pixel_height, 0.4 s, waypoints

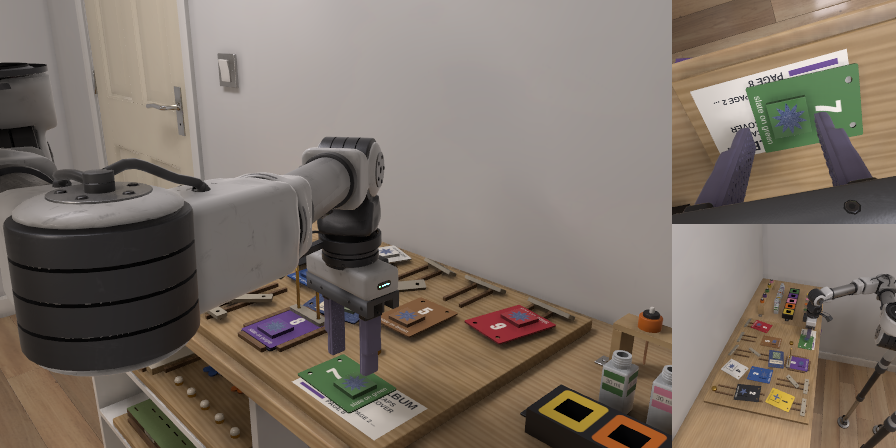R 11 376 638, 0 100 0, -61 0 79, 50. Base. Camera 448, -1 32 95, 100 2 0

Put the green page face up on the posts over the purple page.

R354373038500501500500 B500500500
